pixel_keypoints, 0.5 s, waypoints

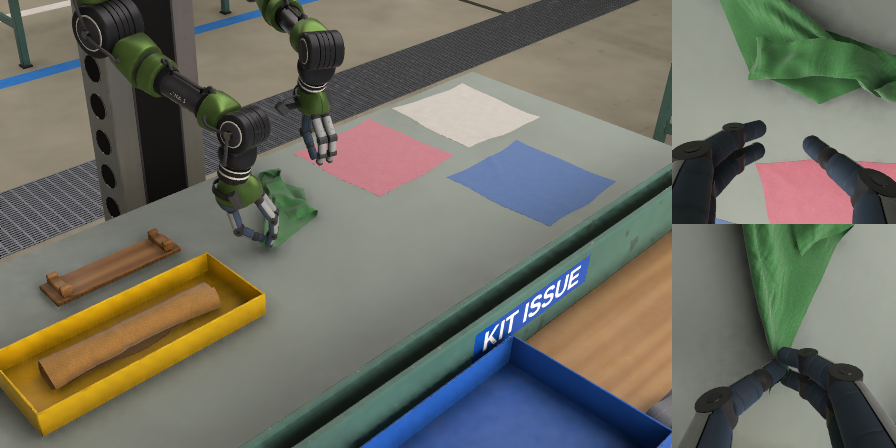R -134 26 1602, 42 76 49, 91 -35 -24, 0, tips 0 -6 144, 12 3 145, -12 2 146. L -36 -147 1746, 12 94 33, -47 -24 85, 34, tips 0 26 146, 12 -25 147, -12 -25 147. Base. Camera 1724, 2 -84 -54

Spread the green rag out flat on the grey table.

R401446500t500531479i500477486m500476485 L479318494479398496488406494t500500500i500500500m500500500
